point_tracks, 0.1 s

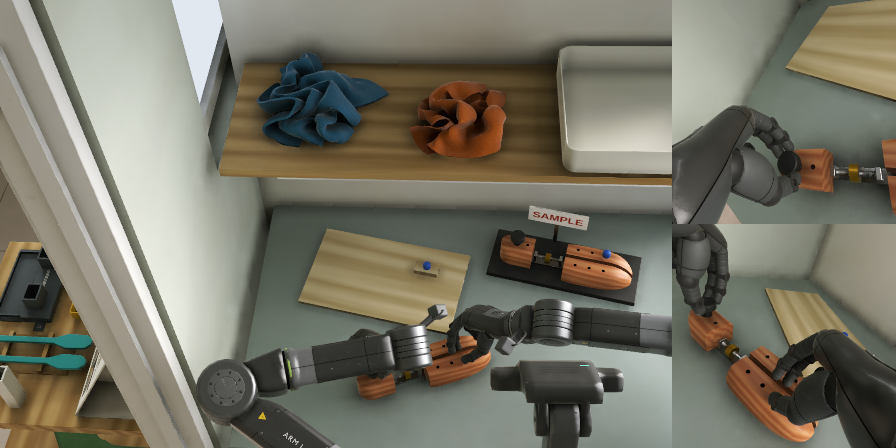R 238 243 1755, -31 70 64, -64 -66 40, 13, tips 16 33 124, 24 61 125, 6 61 125, -10 40 66, -21 39 60. L 69 269 1724, 8 64 77, 73 48 -48, 23, tips 16 -28 124, 23 -67 125, 6 -67 125, -10 -40 65, -21 -39 59. Base. Camera 1580, -8 -63 -77
0: (486.6, 310.6, 1.678)
1: (466.2, 357.1, 1.748)
2: (454.2, 344.8, 1.761)
3: (0.016, 0.033, 0.124)
4: (0.024, 0.061, 0.125)
5: (0.006, 0.061, 0.125)
6: (-0.010, 0.040, 0.066)
7: (-0.021, 0.039, 0.060)
10: (368.6, 331.8, 1.632)
11: (381.0, 373.5, 1.714)
12: (363.5, 360.5, 1.735)
13: (0.016, -0.028, 0.124)
14: (0.023, -0.067, 0.125)
15: (0.006, -0.067, 0.125)
16: (-0.010, -0.040, 0.065)
17: (-0.021, -0.039, 0.059)
base: (0.000, 0.000, 0.000)

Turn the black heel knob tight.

0: (485.5, 313.2, 1.682)
1: (466.6, 360.6, 1.751)
2: (452.6, 346.3, 1.767)
3: (0.012, 0.027, 0.126)
10: (367.7, 332.3, 1.632)
11: (373.5, 373.2, 1.716)
12: (369.1, 361.8, 1.732)
13: (0.016, -0.047, 0.117)
14: (0.022, -0.057, 0.122)
15: (0.006, -0.058, 0.121)
16: (-0.010, -0.040, 0.062)
17: (-0.021, -0.039, 0.057)
